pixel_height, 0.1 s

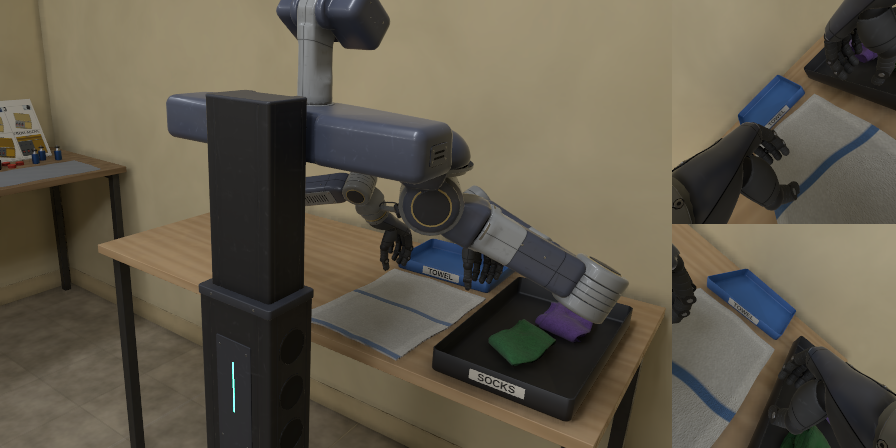R 332 548 1261, -1 100 1, 57 0 82, 40, tips 15 19 124, 21 74 126, 4 74 125, -12 75 122, -28 77 109. L 160 548 1357, 1 100 -1, -75 -1 -66, 40, tips 15 -19 124, 21 -74 125, 4 -75 125, -13 -75 122, -28 -77 109. Base. Camera 661, 1 32 95, 100 -3 0

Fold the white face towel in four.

R456281109500499499499t500500500i500499500m500500500r500501500l500500500 L375258109502494500500t500500500i500500500m500499500r500499500l500500500 B500500500
